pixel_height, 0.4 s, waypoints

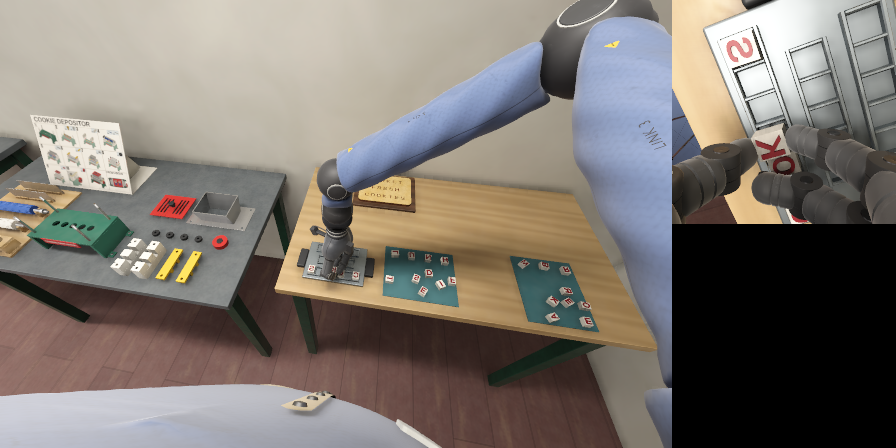R 2 749 443, 0 100 -3, 54 3 84, 8, tips 0 -31 178, 15 10 177, -15 -11 160. Base. Camera 795, 0 77 64, 100 0 0

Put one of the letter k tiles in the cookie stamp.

R336268039500500500492t500502500i500496498m500500500 B500501500
